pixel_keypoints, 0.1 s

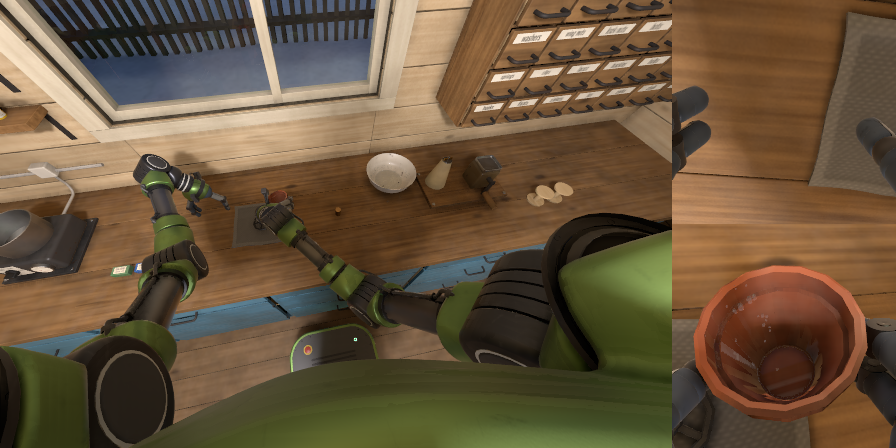R -217 -81 874, 9 -36 93, 98 -16 -16, 56, tips 0 -38 145, 12 37 147, -12 34 147. L -477 -57 866, 0 50 86, 98 -16 9, 90, tips 0 54 146, 12 -53 147, -12 -53 147. Camera 812, 0 -50 -86

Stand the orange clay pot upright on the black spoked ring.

R417497504421479496436478507t500522495i500481497m500481496 L360447500390473499364480501t500500499i500500499m500500500
